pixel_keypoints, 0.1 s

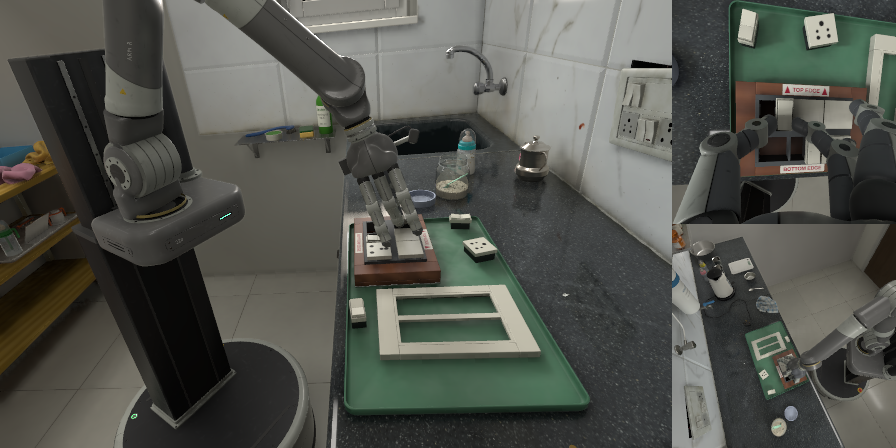R 127 -21 811, 42 86 31, -7 37 -93, 17, tips 0 -21 175, 30 94 176, 0 20 178, -30 98 175. Base. Camera 444, -9 -88 -46

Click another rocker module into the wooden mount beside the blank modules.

R537410503558483494559489511t500516493i500500500m500475489r500500500 B500500500
